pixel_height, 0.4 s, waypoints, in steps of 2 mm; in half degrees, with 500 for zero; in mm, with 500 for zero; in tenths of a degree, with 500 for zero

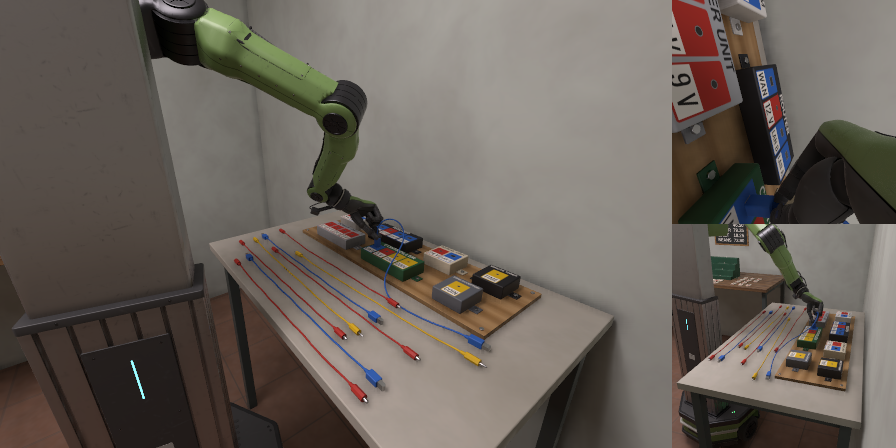R 114 372 879, 51 74 -45, 68 -2 74, 0, tips 13 38 125, 16 54 126, 7 43 66, -10 42 58. Base. Camera 1258, -1 36 93, 100 2 0

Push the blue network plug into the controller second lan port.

R376234442500499501500t503511496i502490496m500501501r500500501 B500500500
